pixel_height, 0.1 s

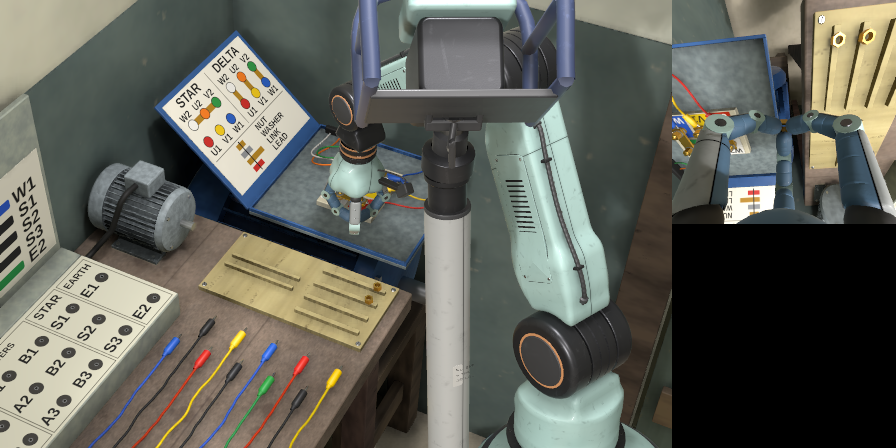R 50 1269 1391, -1 100 0, -88 -1 -47, 7, tips 0 -12 132, 10 6 132, -10 6 132. Base. Camera 1344, 1 67 74, 100 -2 0

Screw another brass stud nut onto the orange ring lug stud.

R352201079501483499493t500504497i493497495m506496495
